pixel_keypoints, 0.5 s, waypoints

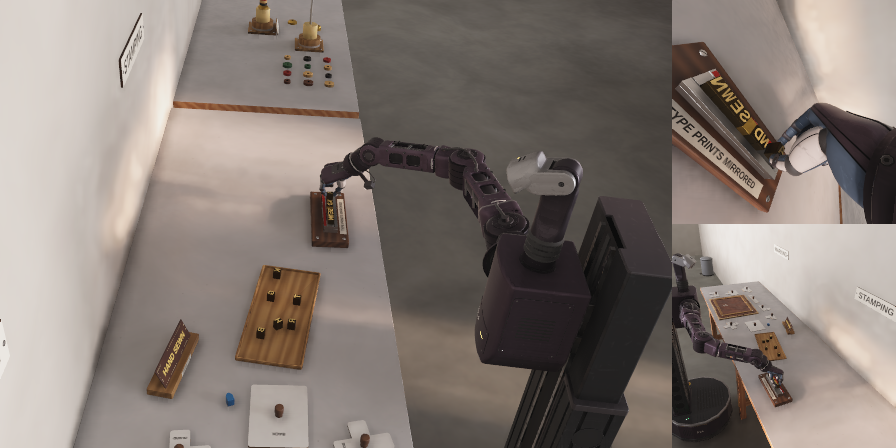R -18 -87 2060, -12 56 82, -99 -5 -11, 7, tips 12 25 104, 13 51 106, 6 38 54, -8 35 48, -18 34 44. Base. Camera 1983, 9 -81 -58

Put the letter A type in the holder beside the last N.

R498417501496457501489456501t501508498i501492498m500499500r500500500l500500500 B500500500
